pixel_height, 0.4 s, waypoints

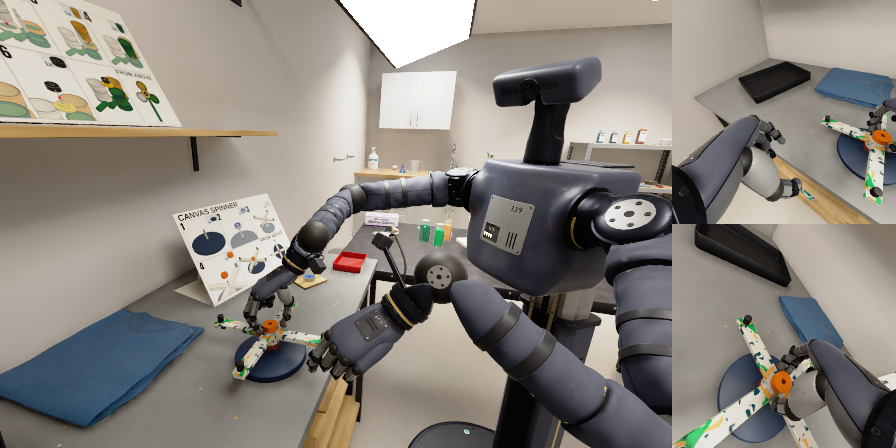R -137 422 620, 0 100 0, -95 0 -31, 39, tips 15 20 124, 24 73 125, 7 74 126, -10 40 66, -21 39 59. L 3 356 434, -30 86 40, 80 0 60, 39, tips 15 -10 124, 15 -83 126, 6 -44 74, -10 -40 66, -22 -39 60. Camera 512, 1 28 96, 100 -2 0

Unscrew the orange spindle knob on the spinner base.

R269323091500595500499t500500500i500500500m500500500r500500500l501500499 L332357156500500500499i500500500m500500499r500500500l500500499
